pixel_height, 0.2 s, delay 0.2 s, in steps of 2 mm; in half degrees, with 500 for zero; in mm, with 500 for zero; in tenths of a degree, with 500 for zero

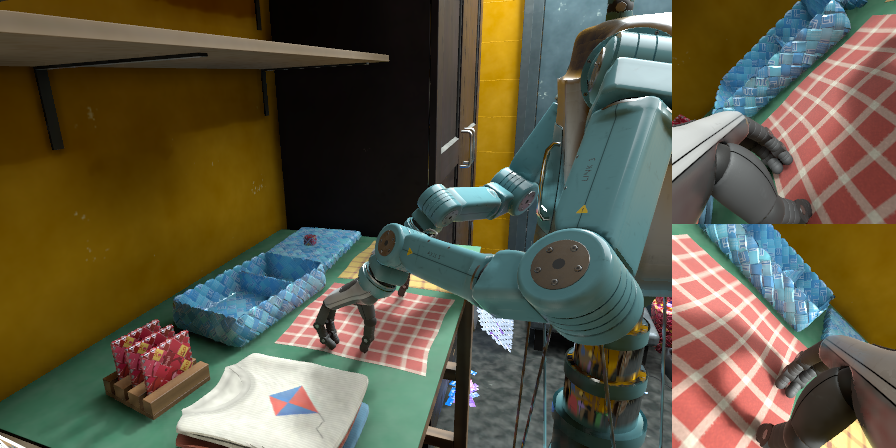R 96 443 928, -1 100 0, -91 -1 41, 42, tips 14 18 124, 21 75 125, 4 75 125. L 2 444 717, -1 100 0, 91 1 -41, 42, tips 15 -18 124, 21 -75 125, 4 -75 125. Base. Camera 1258, -1 30 96, 100 5 0

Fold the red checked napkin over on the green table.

R387289405500500500501t502500501i500500500m500501501 L348344405500500499502t501500501i500499501m500498501
